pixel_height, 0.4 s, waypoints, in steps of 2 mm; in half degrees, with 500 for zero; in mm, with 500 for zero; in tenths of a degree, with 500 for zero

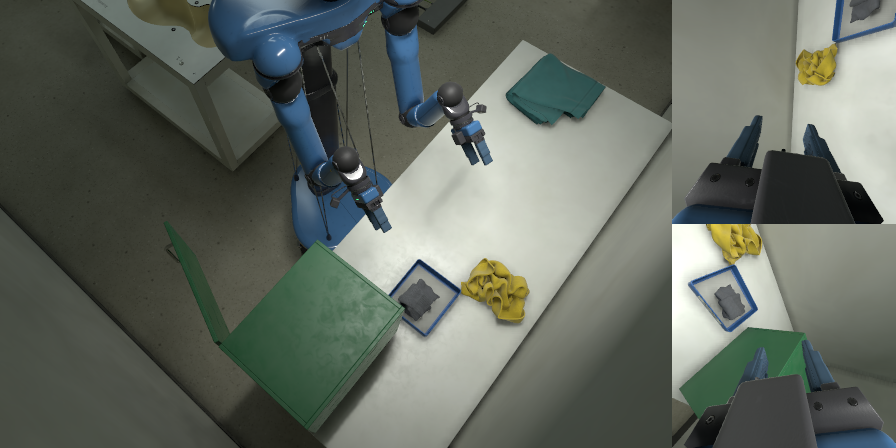R 89 1374 593, 46 58 -67, 33 -81 -48, 50. L 401 1374 810, 46 59 -66, -33 81 48, 60. Base. Camera 2608, -3 92 40, 100 3 0

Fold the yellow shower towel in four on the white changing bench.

R380224617500500500500 L479158617500500500500 B522602604
